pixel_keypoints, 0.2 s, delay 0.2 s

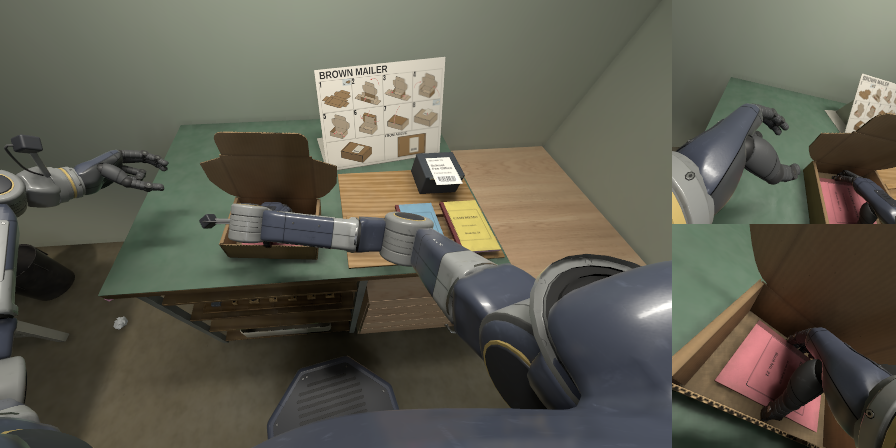R -176 21 700, 0 57 82, 3 -82 57, 96, tips 15 -15 121, 21 105 124, 4 102 125, -12 103 121, -28 98 105. L -411 -114 580, 79 15 60, 28 78 -56, 58, tips 15 -10 124, 24 -83 125, 6 -83 125, -10 -40 66, -22 -39 60. Base. Head -14 54. Camera 1419, 0 -58 -81

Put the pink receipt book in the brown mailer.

R428470506433538502440486504t499495497i500503499m500504500r500504500l500504497 L253403501321441504325411498t500500500i499501500m500500500r500500500l500500500 B500500500 E501500
